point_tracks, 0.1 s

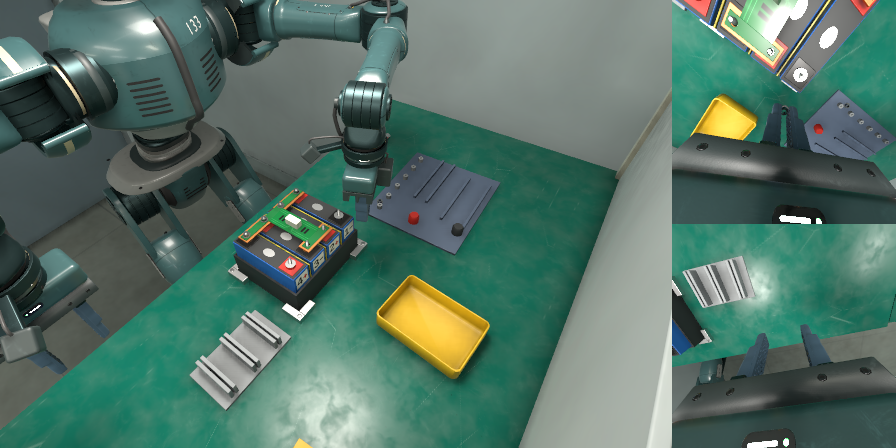R -317 148 471, 4 68 73, -59 61 -53, 46. L 48 -23 684, 4 68 73, 22 -72 66, 9. Base. Camera 1425, -4 -68 -73
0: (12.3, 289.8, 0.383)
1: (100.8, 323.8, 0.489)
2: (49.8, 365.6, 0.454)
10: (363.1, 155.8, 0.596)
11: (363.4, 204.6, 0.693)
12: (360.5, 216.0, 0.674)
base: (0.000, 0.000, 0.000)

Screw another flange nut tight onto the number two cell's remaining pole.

0: (12.2, 290.0, 0.383)
1: (100.7, 323.9, 0.489)
2: (49.7, 365.7, 0.454)
10: (352.7, 153.7, 0.588)
11: (351.5, 204.8, 0.683)
12: (353.0, 212.9, 0.669)
